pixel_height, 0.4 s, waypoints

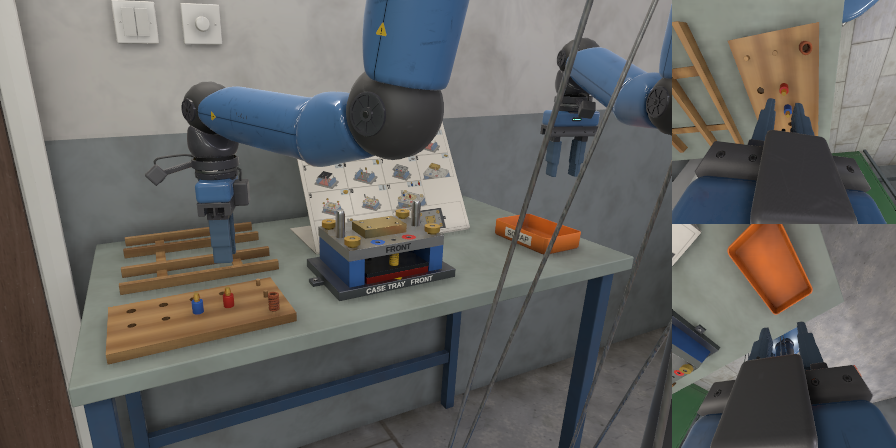R 478 200 958, 0 100 0, 100 0 2, 37. L -182 270 687, 1 100 0, 7 0 -100, 26. Base. Camera 384, 0 31 95, 100 1 0

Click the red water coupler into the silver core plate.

R562169184 L226282057500500502500 B500500500
